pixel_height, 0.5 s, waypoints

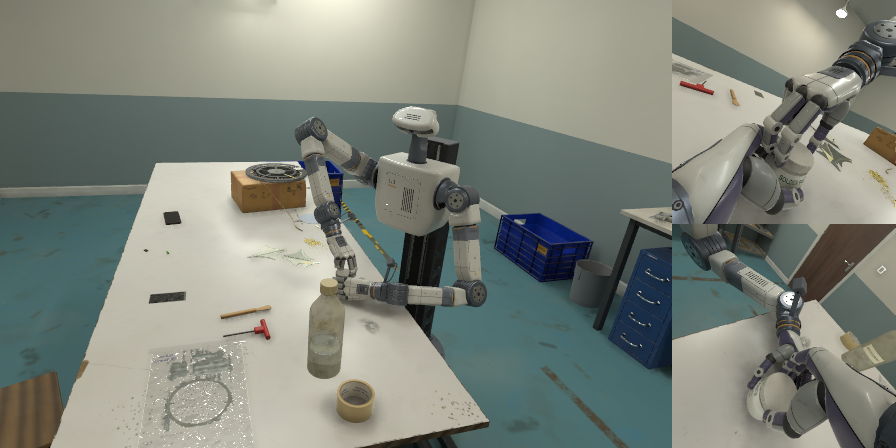R 76 754 1361, 0 100 1, 59 0 -81, 53, tips 20 13 124, 23 81 125, 5 81 125, -10 42 56, -22 42 51. L 77 790 1363, -40 38 84, 92 20 35, 56, tips 17 -12 125, 21 -83 125, 4 -84 125, -13 -80 121, -27 -80 109. Base. Camera 822, 2 38 92, 100 -6 0

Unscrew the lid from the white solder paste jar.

R344271070500408499485t492535491i499481497m501483496r500501499l501499501 L343280033500500500484t499465491i500519498m501511498r501503501l499501500
